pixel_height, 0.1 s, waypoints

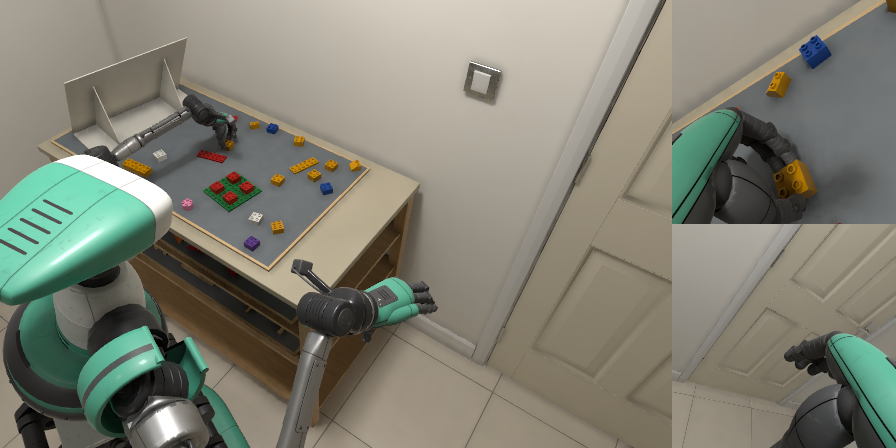R 113 741 482, 22 96 16, 78 -27 56, 96, tips 15 -12 123, 21 106 124, 4 106 125, -13 107 122, -28 104 102. L -344 1037 1349, -1 100 0, -36 0 -93, 26, tips 15 -26 124, 24 -66 125, 6 -67 125, -10 -40 61, -21 -40 55. Base. Camera 1071, 1 73 69, 100 -2 0

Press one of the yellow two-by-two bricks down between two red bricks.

R392314330 L225136057500501500486t503475492i498514496m499512496r500499496l500500497 B500500500
